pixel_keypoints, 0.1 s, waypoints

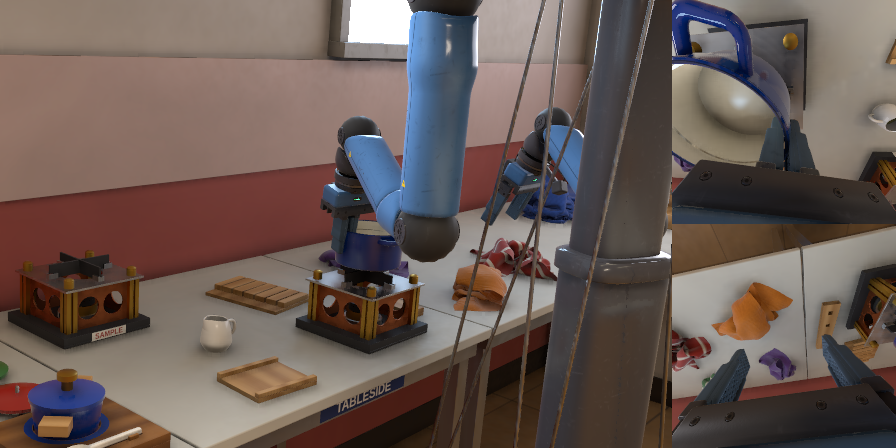R 353 -20 1894, -39 80 46, -65 12 -75, 94. L 11 40 1717, -14 90 41, -82 12 -56, 9. Base. Camera 613, 7 -97 -23

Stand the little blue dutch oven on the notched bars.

R690415499676480499649489499 L513439497501525499510522496 B500500500
